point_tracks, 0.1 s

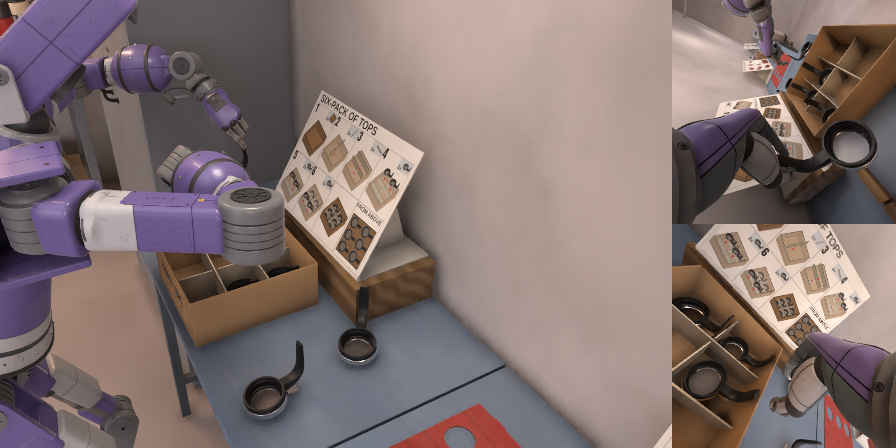R -171 53 1168, 12 93 34, 87 -26 42, 23, tips 15 21 124, 15 73 125, 6 43 74, -10 40 66. L -237 -202 1446, 41 60 69, -51 -47 72, 8, tips 15 -29 124, 16 -60 125, 7 -45 63, -10 -43 56. Base. Camera 859, 0 -84 -54
0: (240.2, 192.9, 1.127)
1: (240.5, 252.5, 1.159)
2: (260.2, 246.6, 1.177)
3: (0.015, 0.021, 0.124)
4: (0.015, 0.073, 0.125)
5: (0.006, 0.043, 0.074)
6: (-0.010, 0.040, 0.066)
10: (213.4, 106.6, 1.363)
11: (237.9, 140.1, 1.456)
12: (242.3, 144.2, 1.436)
13: (0.015, -0.029, 0.124)
14: (0.016, -0.060, 0.125)
15: (0.007, -0.045, 0.063)
16: (-0.010, -0.043, 0.056)
base: (0.000, 0.000, 0.000)

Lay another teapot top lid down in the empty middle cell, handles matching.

0: (240.1, 193.0, 1.127)
1: (240.4, 252.5, 1.159)
2: (260.1, 246.6, 1.177)
5: (0.006, 0.044, 0.074)
10: (204.2, 112.8, 1.332)
11: (233.3, 150.8, 1.406)
12: (233.6, 154.4, 1.389)
13: (0.017, -0.045, 0.119)
14: (0.018, -0.044, 0.119)
